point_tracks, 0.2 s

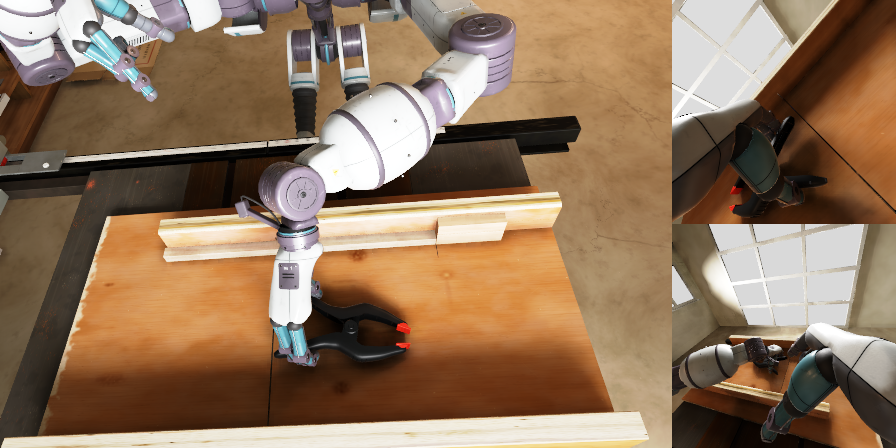R -276 -250 724, 71 39 59, 2 82 -58, 85, tips 21 -14 152, 22 129 153, 9 54 93. L -46 172 818, 27 57 78, 16 -82 55, 95, tips 22 1 153, 29 -118 154, 6 -110 155. Camera 814, -9 -57 -82
0: (73.9, 8.0, 0.654)
1: (161.3, 39.2, 0.754)
2: (147.7, 81.8, 0.694)
3: (0.021, -0.014, 0.152)
4: (0.022, 0.129, 0.153)
5: (0.009, 0.054, 0.093)
10: (284.3, 290.4, 0.725)
11: (314.5, 292.5, 0.850)
12: (301.9, 354.9, 0.786)
13: (0.022, 0.001, 0.153)
14: (0.029, -0.118, 0.154)
15: (0.006, -0.110, 0.155)

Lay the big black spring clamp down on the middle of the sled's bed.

0: (73.7, 7.5, 0.654)
1: (161.1, 38.7, 0.754)
2: (147.6, 81.4, 0.693)
3: (0.022, -0.014, 0.152)
4: (0.022, 0.130, 0.153)
5: (0.009, 0.055, 0.092)
10: (285.1, 292.9, 0.734)
11: (314.2, 298.5, 0.855)
12: (303.4, 352.4, 0.799)
13: (0.023, -0.045, 0.149)
14: (0.029, -0.084, 0.154)
15: (0.007, -0.091, 0.153)
